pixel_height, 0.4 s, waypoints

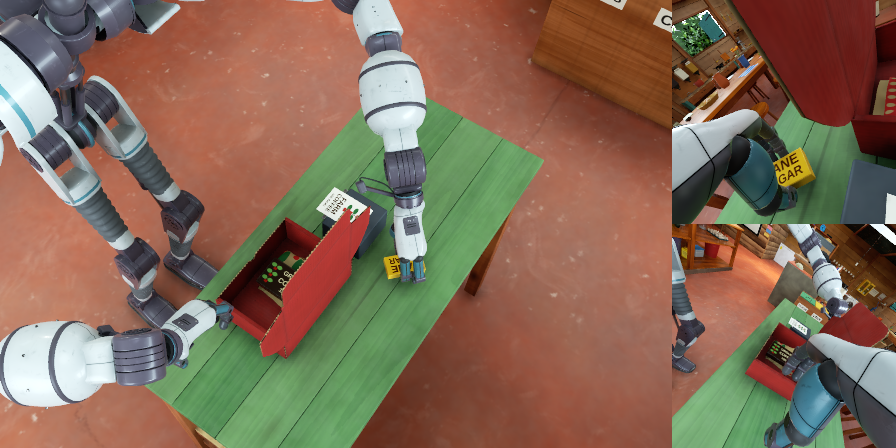R -265 1372 506, 3 100 1, 58 -3 81, 86, tips 21 5 153, 30 111 154, 6 111 154. L 166 1524 754, 2 100 -3, -24 3 97, 45, tips 21 -26 153, 30 -90 155, 6 -92 154. Base. Camera 1565, 0 87 49, 100 0 0

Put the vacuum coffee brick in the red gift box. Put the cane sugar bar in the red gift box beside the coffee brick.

R199339193500500500499t500500500i500501500m500501500 L412216119500525501485t502477495i500517497m500505499 B500500500
